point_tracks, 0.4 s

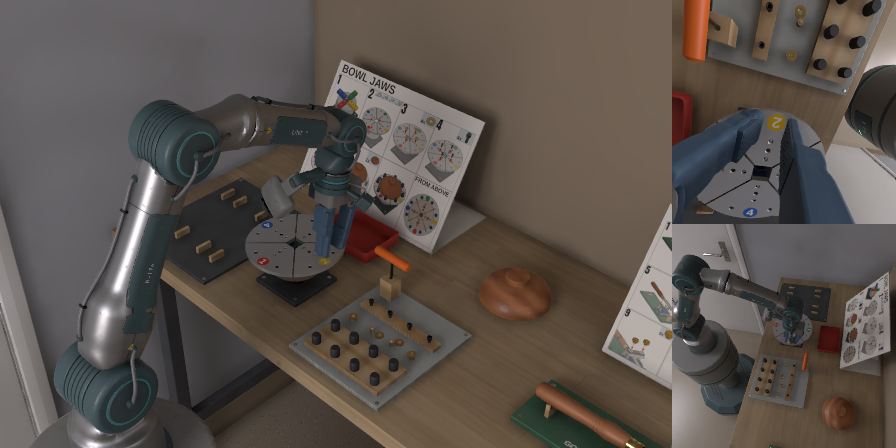R -23 47 1767, -11 86 50, -71 28 -64, 24. Base. Camera 1202, -1 -81 -59
0: (330.2, 192.9, 1.707)
1: (331.4, 244.1, 1.781)
2: (315.0, 250.9, 1.753)
base: (0.000, 0.000, 0.000)

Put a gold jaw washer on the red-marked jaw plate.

0: (348.7, 217.9, 1.657)
1: (352.7, 267.9, 1.734)
2: (336.1, 276.6, 1.707)
